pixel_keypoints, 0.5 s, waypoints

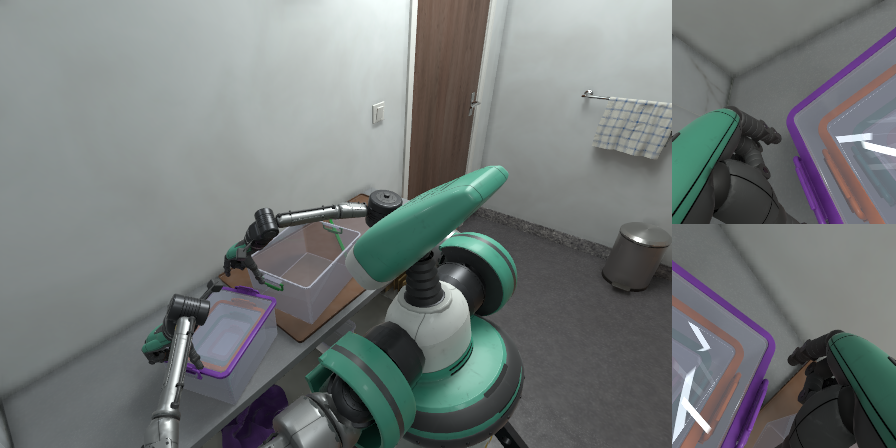R -267 153 1060, 7 83 56, -94 -14 32, 68, tips 15 -10 123, 15 103 124, 6 44 74, -10 40 66, -21 40 59. L -363 310 842, 6 86 51, 94 13 -32, 67, tips 15 10 124, 15 -101 125, 7 -43 74, -10 -40 66, -21 -39 59. Base. Camera 866, -6 -84 -54

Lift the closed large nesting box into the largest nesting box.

R401545518422596519399589516t500500501i500500500m500500500r500500500l500500500 L333658520361718520334705516t500499500i500497499m500500500r500500500l501500499 B500500500
